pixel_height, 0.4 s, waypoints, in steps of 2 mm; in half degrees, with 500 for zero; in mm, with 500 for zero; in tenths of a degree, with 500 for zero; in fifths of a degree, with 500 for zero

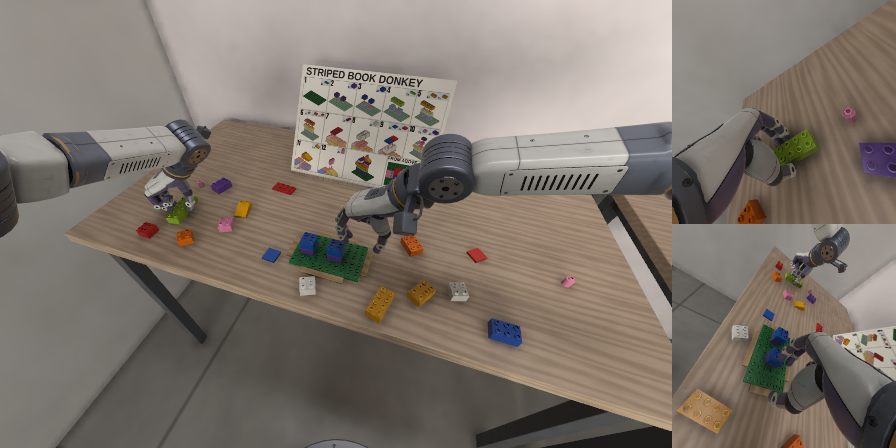R 51 402 345, 0 100 0, -87 0 49, 48, tips 15 15 124, 24 78 125, 6 78 125, -10 40 62, -22 40 56. L -411 473 529, 0 100 0, 100 0 -9, 30, tips 15 -22 124, 24 -67 126, 6 -67 125, -10 -40 66, -22 -39 60. Base. Head -2 46. Camera 1241, 0 71 70, 100 0 0

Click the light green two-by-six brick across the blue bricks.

R410267411500535499499t501501500i500500500m500500500r500500503l501499504 L179201392500501500482t502469490i498515495m500512495r500500497l501500498 B500500500
